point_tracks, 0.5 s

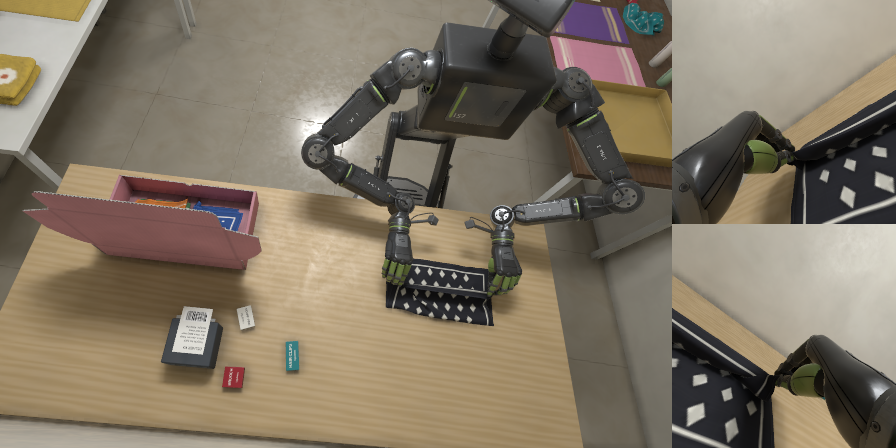R 181 164 1081, -15 91 38, 1 38 -92, 0, tips 15 44 125, 21 54 127, 4 49 126, -13 47 121, -28 49 109. L 463 198 1095, -14 91 38, -1 -39 92, 0, tips 17 -44 125, 23 -54 127, 4 -47 124, -13 -47 122, -27 -49 110. Base. Camera 1082, 10 -42 -90
0: (406.0, 242.5, 1.036)
1: (396.4, 277.4, 1.091)
2: (397.5, 280.9, 1.072)
3: (0.015, 0.044, 0.125)
4: (0.021, 0.054, 0.127)
5: (0.004, 0.049, 0.126)
6: (-0.013, 0.047, 0.121)
7: (-0.028, 0.049, 0.109)
10: (503.5, 254.2, 1.049)
11: (489.6, 288.0, 1.104)
12: (492.3, 291.7, 1.086)
13: (0.017, -0.044, 0.125)
14: (0.023, -0.054, 0.127)
15: (0.004, -0.047, 0.124)
16: (-0.013, -0.047, 0.122)
17: (-0.027, -0.049, 0.110)
base: (0.000, 0.000, 0.000)

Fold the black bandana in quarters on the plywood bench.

0: (405.9, 240.5, 1.040)
1: (396.3, 275.4, 1.095)
2: (397.4, 278.9, 1.076)
3: (0.017, 0.062, 0.119)
4: (0.020, 0.041, 0.122)
5: (0.005, 0.042, 0.123)
10: (502.9, 252.8, 1.052)
11: (489.1, 286.6, 1.108)
12: (491.8, 290.3, 1.089)
13: (0.017, -0.065, 0.116)
14: (0.019, -0.038, 0.121)
15: (0.005, -0.043, 0.123)
